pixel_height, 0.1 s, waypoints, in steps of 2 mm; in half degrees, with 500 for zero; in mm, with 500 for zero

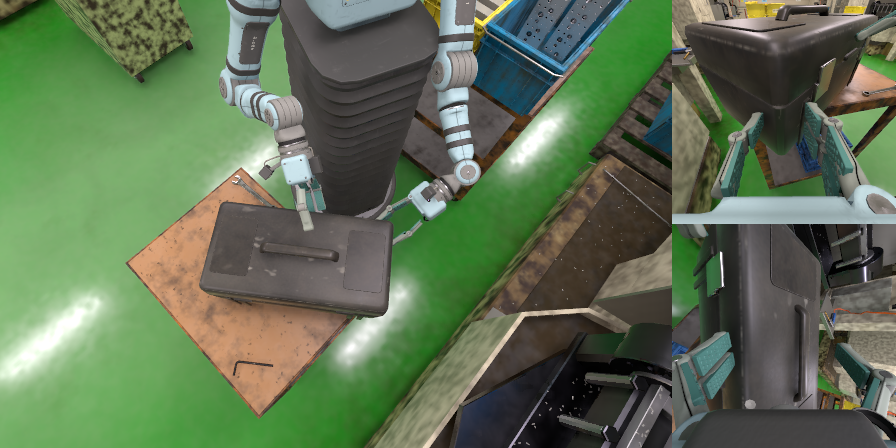R -40 704 272, 25 61 -75, -8 -76 -64, 120. L 146 814 288, -78 36 -51, -55 0 84, 52. Camera 1670, 1 94 35, 100 -1 0

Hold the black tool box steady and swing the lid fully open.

R305232516521500497498 L388229428501500500494
